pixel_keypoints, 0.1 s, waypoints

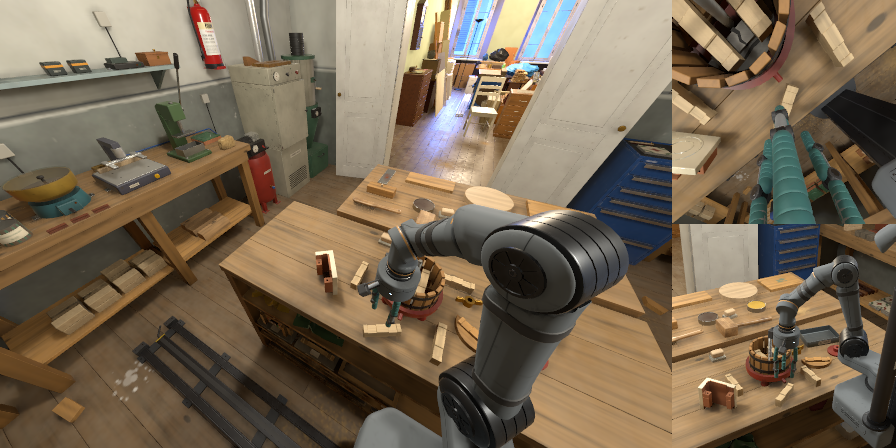R 148 255 659, 0 74 67, 88 32 -35, 56. Base. Camera 761, 0 -75 -66

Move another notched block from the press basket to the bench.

R561571447540601454566618452 B500500500
